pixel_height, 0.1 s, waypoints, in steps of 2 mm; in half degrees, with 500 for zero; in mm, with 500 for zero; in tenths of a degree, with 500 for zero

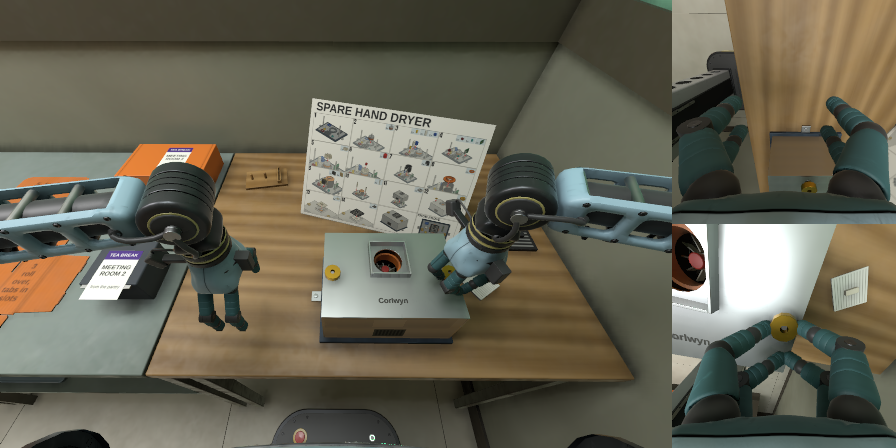R 214 433 222, 2 100 1, 97 -2 26, 20, tips 19 -18 130, 19 19 131, -19 5 126, -19 -4 126. L -167 426 194, 0 100 0, 1 0 100, 87, tips 19 52 132, 19 -52 131, -19 -51 131, -19 52 131. Base. Camera 1393, 0 77 63, 100 0 0

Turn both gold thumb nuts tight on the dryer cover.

R450280480500553500486t500530484i500455468m500472479r500528479 L237293484500500500501i500500500m500500500 B500500500
